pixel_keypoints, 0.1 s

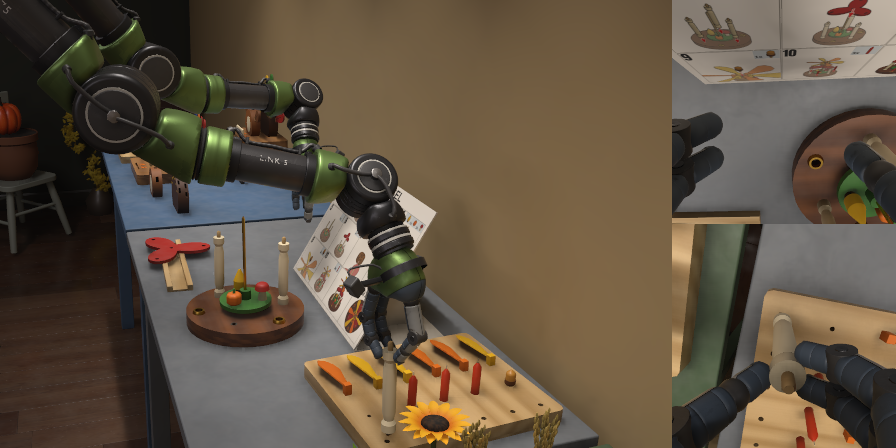R 79 178 1084, -3 95 32, -64 -27 72, 13, tips 0 -15 145, 12 15 147, -12 14 146. L -68 -33 1657, -3 96 29, 20 29 -94, 75, tips 0 47 145, 12 -46 147, -12 -45 147. Base. Camera 685, 3 -95 -32

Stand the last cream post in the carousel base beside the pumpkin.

R546551519546669523536663513t500509497i500492497m500493498 L469395500471486498465466502t500501500 B500500500
